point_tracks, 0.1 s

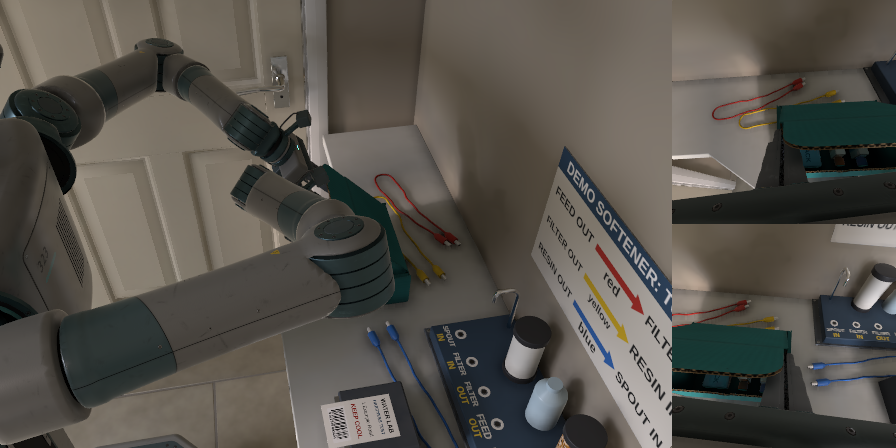R 46 60 1159, 68 44 59, 13 71 -69, 2. L 12 -66 1296, 68 44 59, 24 63 -74, 2. Base. Camera 978, 0 -73 -68
0: (315.3, 226.8, 1.089)
1: (358.6, 250.6, 1.167)
2: (360.5, 259.3, 1.152)
10: (300.0, 163.4, 1.225)
11: (341.9, 194.6, 1.288)
12: (339.4, 188.5, 1.304)
base: (0.000, 0.000, 0.000)

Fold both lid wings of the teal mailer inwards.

0: (299.0, 248.6, 1.117)
1: (351.8, 261.7, 1.182)
2: (353.6, 269.6, 1.168)
10: (286.1, 182.7, 1.253)
11: (335.6, 203.6, 1.305)
12: (333.5, 197.9, 1.320)
